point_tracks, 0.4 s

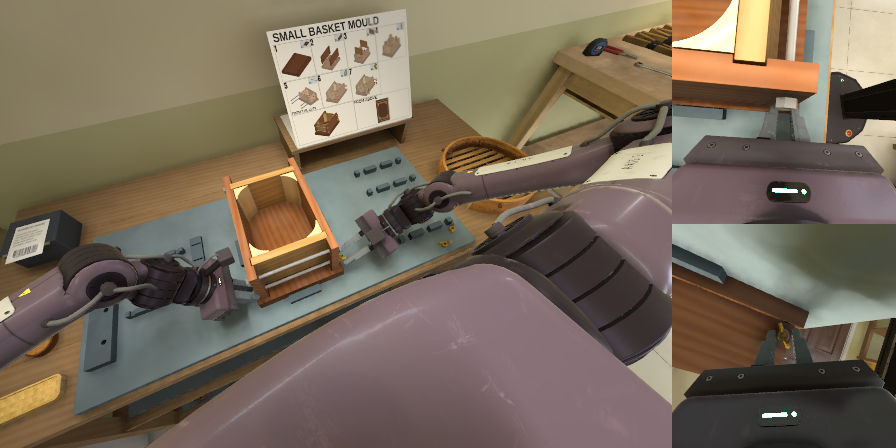R 22 77 631, -79 57 21, 57 82 -5, 22. L -193 158 580, 46 31 83, 40 76 -51, 16. Base. Head -35 56. Camera 639, 0 -56 -83
0: (384.0, 226.7, 0.605)
1: (339.0, 247.0, 0.632)
2: (348.7, 261.0, 0.630)
10: (204.0, 286.4, 0.480)
11: (252.4, 299.1, 0.571)
12: (248.7, 284.9, 0.589)
base: (0.000, 0.000, 0.000)
head: (-0.608, 0.975)

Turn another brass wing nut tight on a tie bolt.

0: (383.4, 227.2, 0.606)
1: (338.8, 247.3, 0.637)
2: (347.8, 261.7, 0.627)
10: (204.0, 286.6, 0.480)
11: (251.6, 296.0, 0.575)
12: (249.5, 288.2, 0.585)
head: (-0.605, 0.975)
